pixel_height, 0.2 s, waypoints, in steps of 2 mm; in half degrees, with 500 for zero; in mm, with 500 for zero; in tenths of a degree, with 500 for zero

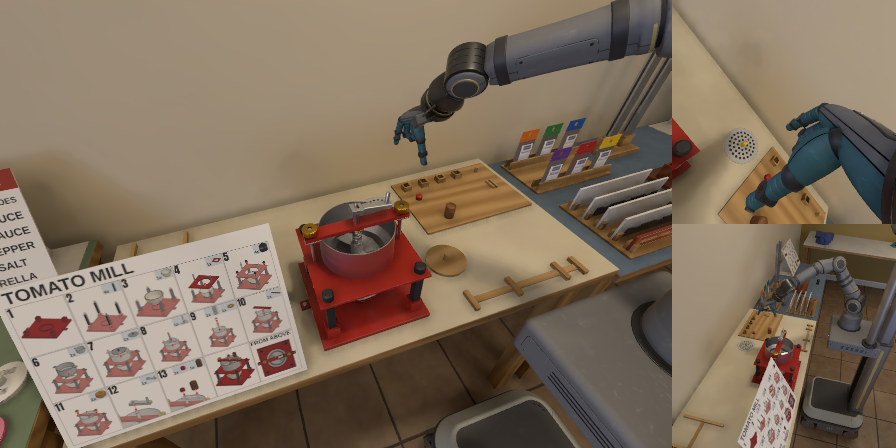R 138 362 614, 1 100 1, -44 0 90, 61, tips 13 -11 103, 13 89 104, 5 36 62. Base. Camera 1409, -4 68 73, 100 6 0

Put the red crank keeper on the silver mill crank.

R408149523500500500501t500500500i500500500m500500500 B512447500
